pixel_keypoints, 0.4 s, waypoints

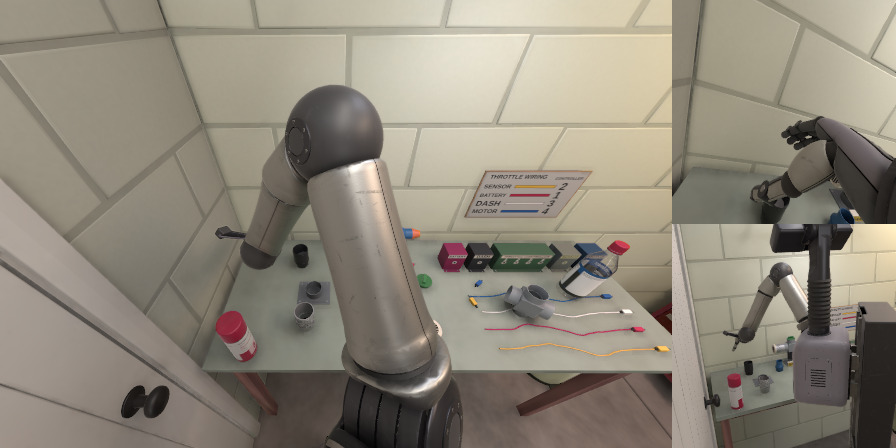R -173 11 643, -36 25 90, 44 -80 40, 72, tips 13 -3 104, 18 81 105, 3 82 105, -10 82 102. Base. Head -57 41. Camera 640, 0 -75 -66

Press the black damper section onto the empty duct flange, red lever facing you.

R450478602440523587465499575t500500500i500500500m500501500r500500500 B500500500
